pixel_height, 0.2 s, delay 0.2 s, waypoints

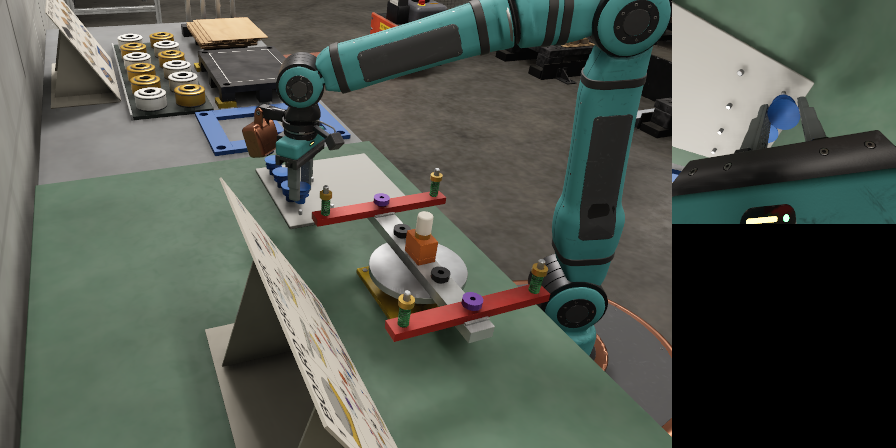R -47 574 1012, 0 100 0, -45 0 -89, 36. Base. Camera 632, 2 54 84, 100 -4 0

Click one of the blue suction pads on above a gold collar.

R307142165500500500495 B500500500
